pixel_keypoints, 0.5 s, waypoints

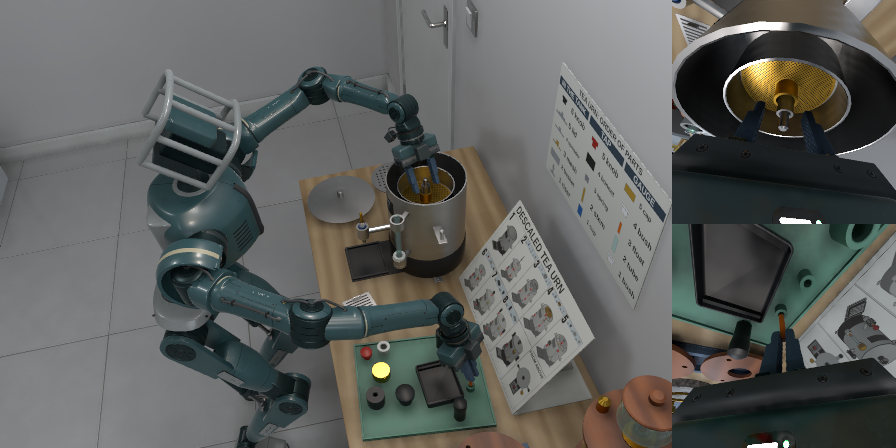R 315 348 1512, 37 79 50, 64 -60 47, 7. L 234 -105 1702, 32 88 35, 87 -42 26, 52. Base. Camera 1432, -11 -69 -71

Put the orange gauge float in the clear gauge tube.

R607612478621672480626663479 L567327499589382502570398501 B500500500
